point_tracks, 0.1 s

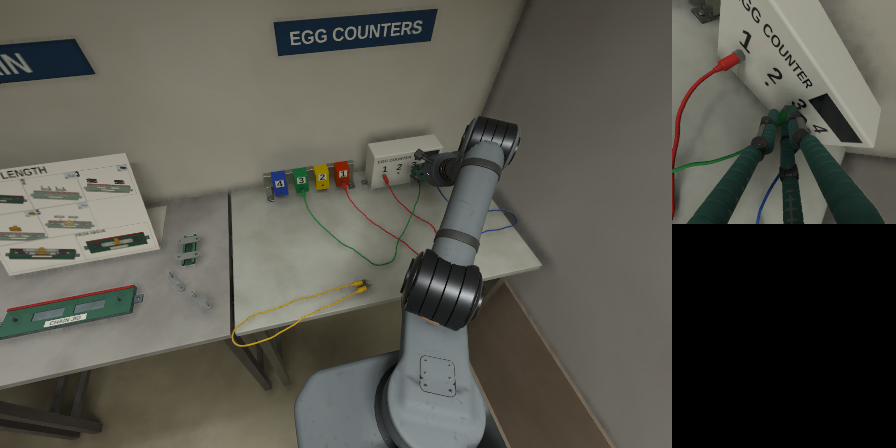R 284 -180 1092, -23 -11 97, -19 -97 -16, 17. Base. Camera 809, 0 -63 -78
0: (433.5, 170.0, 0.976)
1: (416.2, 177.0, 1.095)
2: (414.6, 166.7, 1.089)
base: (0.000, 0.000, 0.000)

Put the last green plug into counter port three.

0: (433.9, 169.8, 0.975)
1: (416.9, 179.5, 1.095)
2: (414.5, 163.8, 1.087)
